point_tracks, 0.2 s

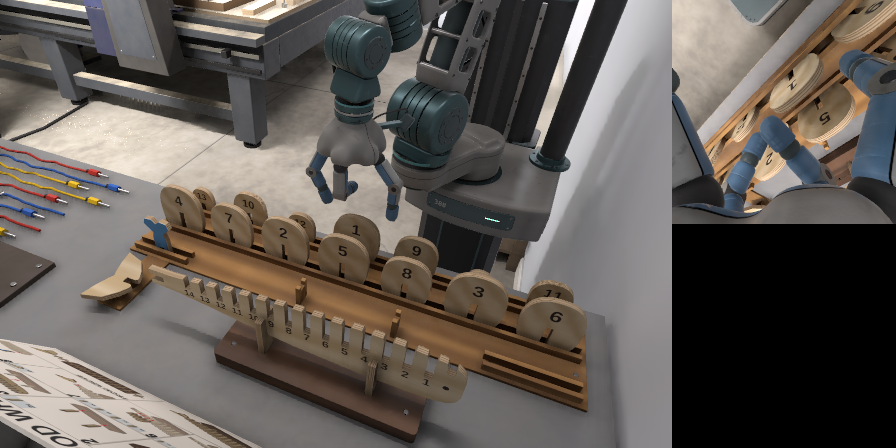R 22 -41 764, -3 78 63, -39 57 -73, 92, tips 0 -126 136, 79 0 157, 0 -15 129, -39 0 157. Base. Camera 578, 3 -78 -63
0: (351.2, 138.0, 0.688)
1: (358.6, 183.6, 0.804)
2: (335.2, 217.4, 0.723)
3: (0.000, -0.126, 0.136)
4: (0.079, 0.000, 0.157)
5: (0.000, -0.015, 0.129)
6: (-0.039, 0.000, 0.157)
base: (0.000, 0.000, 0.000)

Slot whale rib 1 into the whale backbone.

0: (351.1, 139.5, 0.690)
1: (357.7, 185.9, 0.803)
2: (336.1, 217.3, 0.728)
4: (0.079, 0.000, 0.158)
5: (0.000, -0.024, 0.116)
